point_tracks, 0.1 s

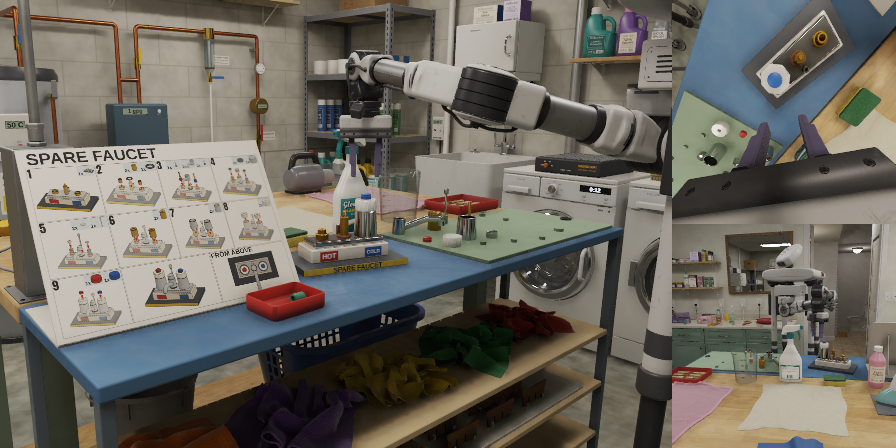R 64 -116 1313, 0 98 20, -100 0 2, 40. Base. Camera 1208, 1 -98 -21
0: (364.5, 114.9, 1.288)
1: (377.9, 170.2, 1.312)
2: (350.5, 170.2, 1.313)
base: (0.000, 0.000, 0.000)

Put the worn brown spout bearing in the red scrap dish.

0: (355.0, 114.9, 1.252)
1: (368.8, 172.0, 1.271)
2: (340.9, 171.5, 1.281)
